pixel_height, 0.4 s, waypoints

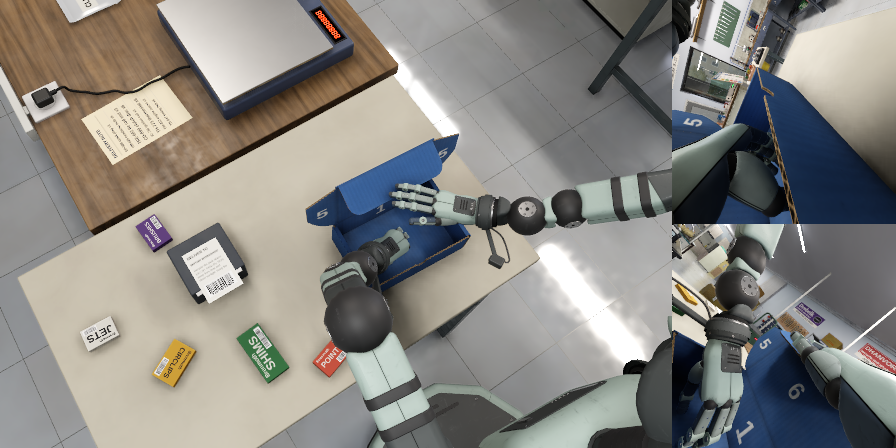R 189 1067 443, -57 81 13, -79 -59 18, 23, tips 46 87 63, 22 120 81, 4 125 90, -15 120 83. L 143 1193 418, -5 96 26, -81 11 -57, 30, tips 12 -18 103, 18 -61 106, 4 -60 105, -10 -61 102. Base. Camera 1210, 2 93 37, 100 -3 0

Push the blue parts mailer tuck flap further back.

R441216139500500500501t501500500i500500500m500503496r499497504 L388255000498501497502t509502501i500500500m500500500r500500500
